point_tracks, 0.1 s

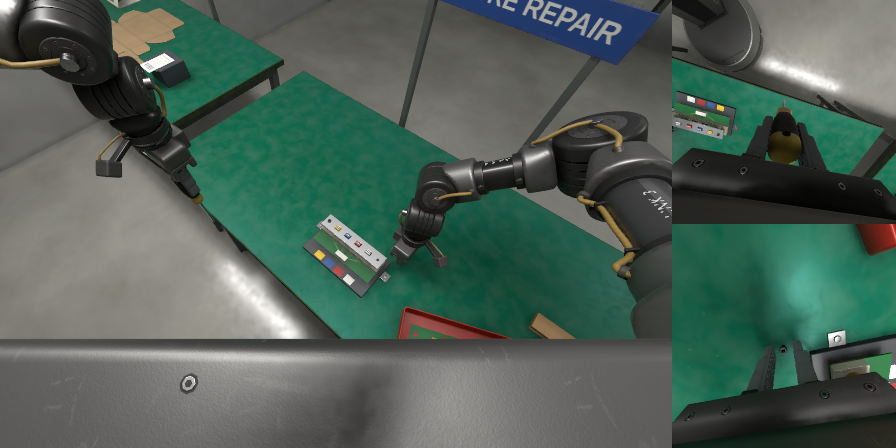R 188 90 786, 0 50 87, -67 64 -37, 25. L -301 -80 570, 0 50 86, -80 -51 30, 32. Base. Head 0 60. Camera 1528, 0 -50 -87
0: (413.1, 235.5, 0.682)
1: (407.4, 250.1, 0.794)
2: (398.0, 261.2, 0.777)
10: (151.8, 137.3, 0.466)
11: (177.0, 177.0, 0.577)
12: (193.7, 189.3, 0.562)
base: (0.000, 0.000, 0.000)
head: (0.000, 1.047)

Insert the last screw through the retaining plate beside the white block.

0: (413.5, 235.5, 0.682)
1: (406.0, 252.2, 0.791)
2: (400.1, 259.0, 0.781)
10: (151.7, 137.2, 0.466)
11: (182.0, 180.6, 0.572)
12: (188.4, 185.4, 0.566)
